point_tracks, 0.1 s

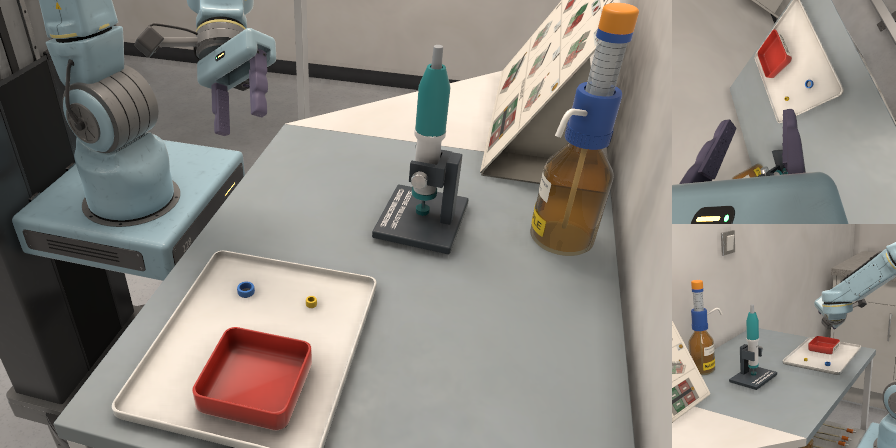R -132 -120 763, 7 97 -24, -71 22 67, 58. Camera 544, 0 -81 -59
0: (221.0, 31.9, 0.792)
1: (244.1, 111.0, 0.737)
2: (205.0, 132.3, 0.789)

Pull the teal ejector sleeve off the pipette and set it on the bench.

0: (228.6, 24.8, 0.783)
1: (249.2, 105.3, 0.728)
2: (228.4, 129.0, 0.796)
